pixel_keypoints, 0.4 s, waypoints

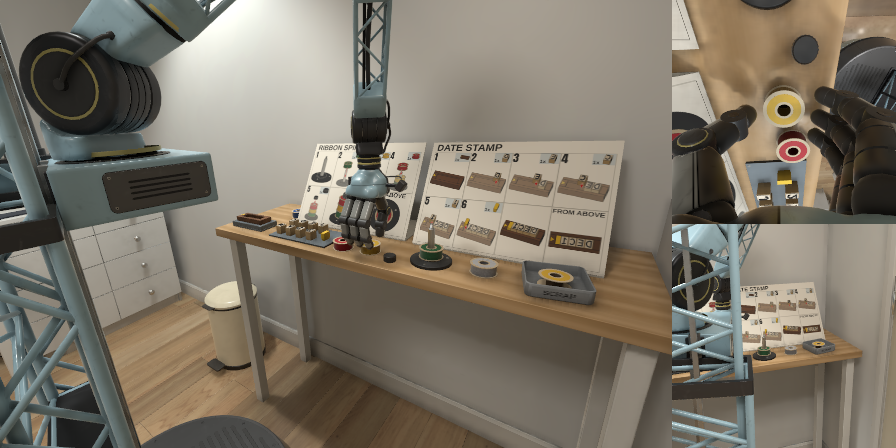R 91 28 868, 4 96 27, -66 23 -72, 68, tips 0 -47 176, 30 44 178, 0 44 178, -30 45 178. Base. Camera 347, -6 -95 -31

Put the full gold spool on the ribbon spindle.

R532461508540521499526530518t500512500i500488500m500488500r500488500 B500500500
